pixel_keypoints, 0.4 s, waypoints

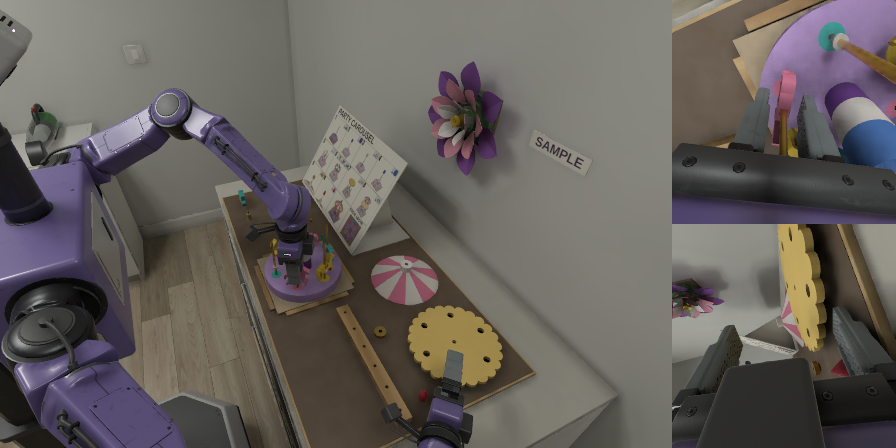R 217 293 728, 35 -44 83, -5 87 49, 94. L -95 119 911, 1 78 63, 12 -62 77, 30. Camera 755, -1 -78 -63

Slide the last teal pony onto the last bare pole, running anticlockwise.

R603809500 L456511494
